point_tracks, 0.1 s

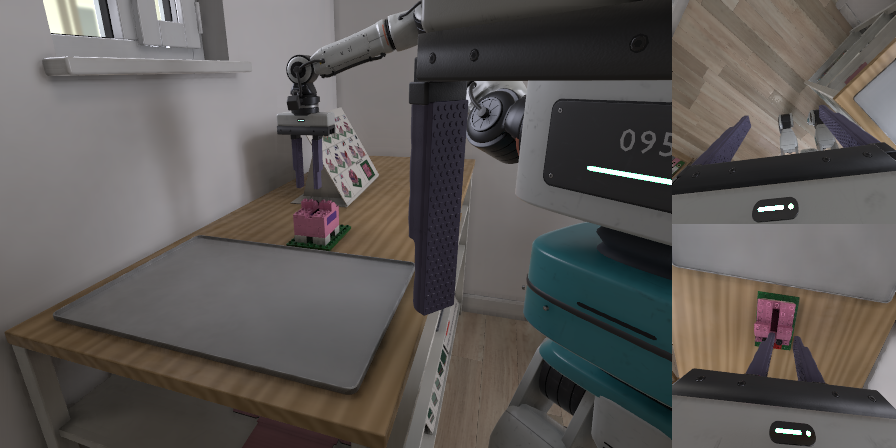R -66 -100 1013, 3 94 35, -93 -10 34, 35. L 92 59 190, 3 94 34, -48 -28 83, 128. Base. Camera 386, -3 -94 -34
0: (305.3, 132.0, 0.972)
1: (318.2, 182.7, 1.004)
2: (297.8, 181.2, 1.023)
10: (580.8, 71.7, 0.149)
11: (428.5, 285.5, 0.251)
12: (748.6, 480.7, 0.128)
base: (0.000, 0.000, 0.000)

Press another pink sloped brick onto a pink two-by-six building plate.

0: (305.3, 132.0, 0.972)
1: (318.2, 182.7, 1.004)
2: (297.8, 181.3, 1.023)
10: (581.1, 72.0, 0.149)
11: (428.6, 285.7, 0.251)
12: (749.0, 481.3, 0.128)
